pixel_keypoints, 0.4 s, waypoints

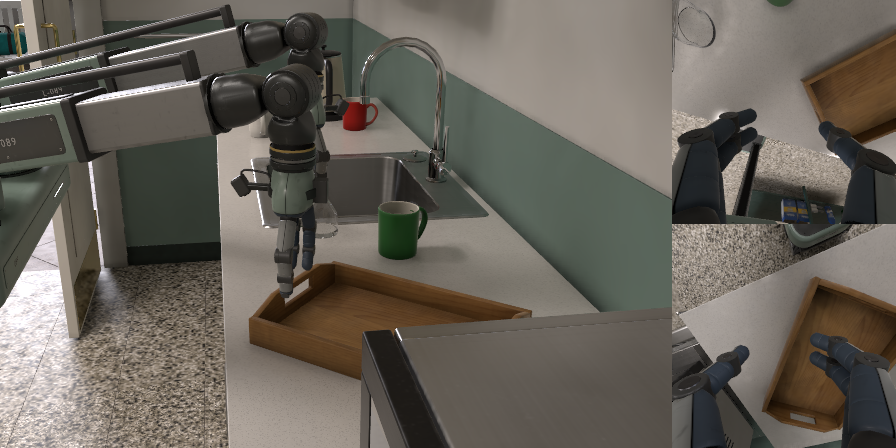R -58 63 1007, -1 93 36, 15 -36 92, 67, tips 0 -48 146, 12 37 147, -12 37 147. L -52 -83 1289, -1 96 29, 48 26 -84, 69, tips 0 48 146, 12 -38 147, -12 -38 147. Camera 582, 1 -93 -36

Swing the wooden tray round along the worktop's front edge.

R498502522486637531508605511t500510500i500497500m500497500 L478396475494506481466497459t500483500i500508500m500508500
